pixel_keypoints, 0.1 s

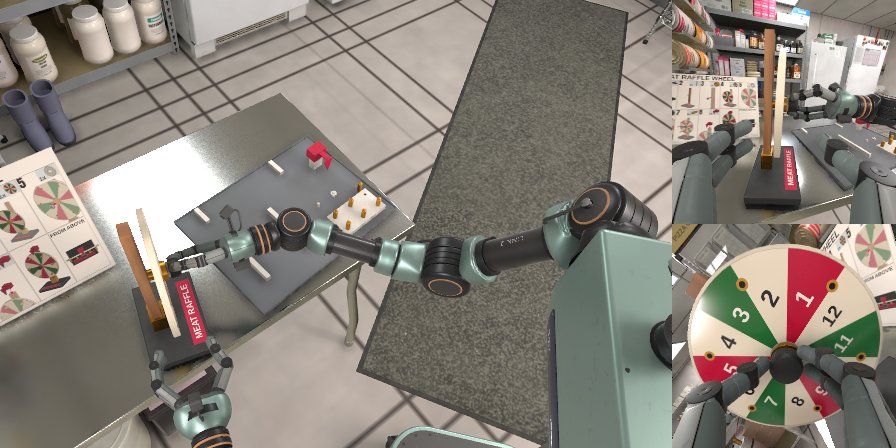R -300 77 1037, -92 28 -29, -31 -5 95, 32, tips 0 -24 145, 12 22 146, -12 29 147. L -256 221 939, -39 -75 54, 92 -28 28, 69, tips 0 44 146, 12 -42 147, -12 -42 147. Base. Camera 1127, 8 -58 -81

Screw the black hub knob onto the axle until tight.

R403532502345573503339547500t500494501i500505500m500499500 L369788500378676501324705499t500500500i500500500m500500500 B500500500
